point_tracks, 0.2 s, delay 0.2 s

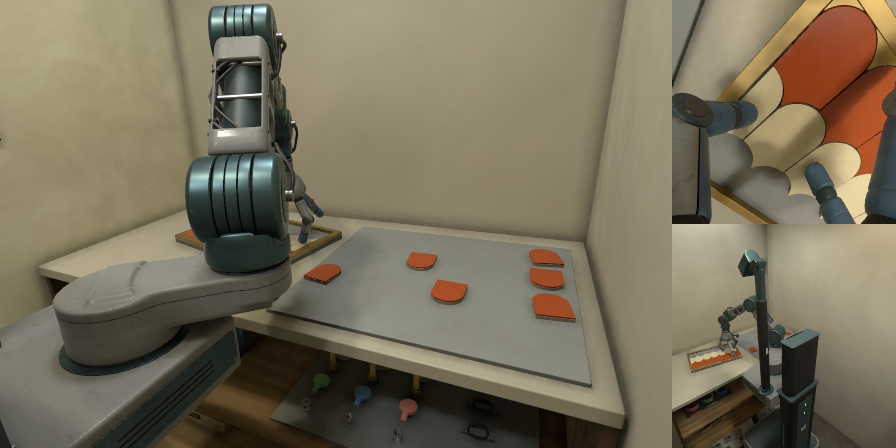R -117 23 983, 7 93 36, -79 -17 59, 68, tips 0 -45 157, 122 0 140, 0 42 158, -121 0 140. Base. Camera 379, -5 -94 -33
0: (281.8, 185.4, 0.940)
1: (300.7, 235.7, 0.957)
2: (275.0, 229.0, 1.009)
3: (0.000, -0.045, 0.157)
4: (0.122, 0.000, 0.140)
5: (0.000, 0.042, 0.158)
6: (-0.121, 0.000, 0.140)
base: (0.000, 0.000, 0.000)

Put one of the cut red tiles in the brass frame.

0: (281.2, 179.6, 0.935)
1: (300.0, 230.2, 0.953)
2: (274.6, 223.9, 1.005)
3: (0.000, -0.043, 0.158)
4: (0.123, 0.000, 0.139)
5: (0.000, 0.043, 0.158)
6: (-0.124, 0.000, 0.138)
